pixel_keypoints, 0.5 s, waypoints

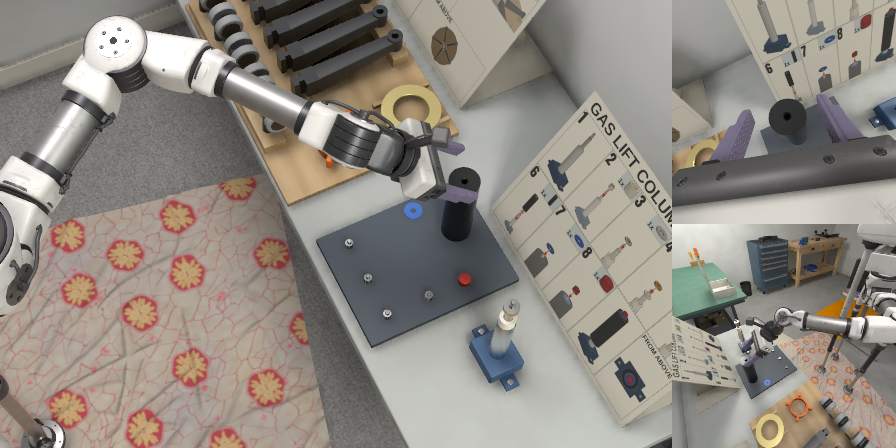R 191 -78 1702, 75 17 64, 18 87 -45, 75. Base. Camera 1682, -1 -46 -89

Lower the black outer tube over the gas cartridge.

R572419525 B500500500
